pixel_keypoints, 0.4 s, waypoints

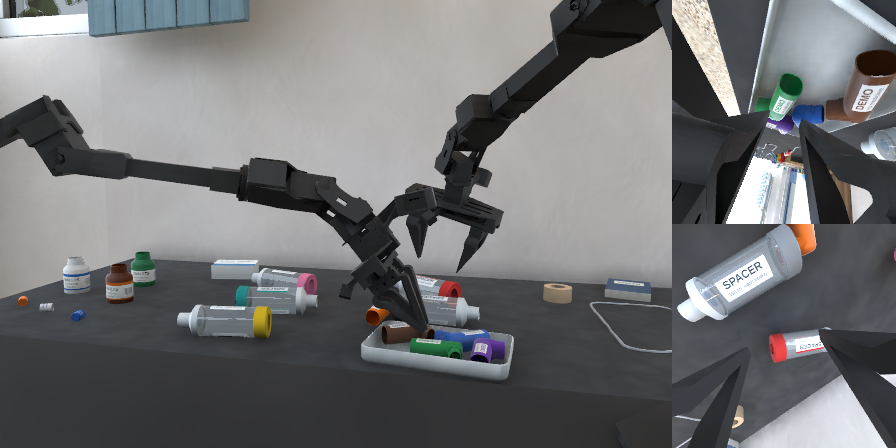R 170 54 895, -11 89 45, -84 -32 44, 66. L 108 120 696, 62 78 -6, 20 -9 98, 29. Camera 1060, 1 -99 -12

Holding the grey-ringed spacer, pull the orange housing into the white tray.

R631446453623571434599532471 L496446541535555578548561565
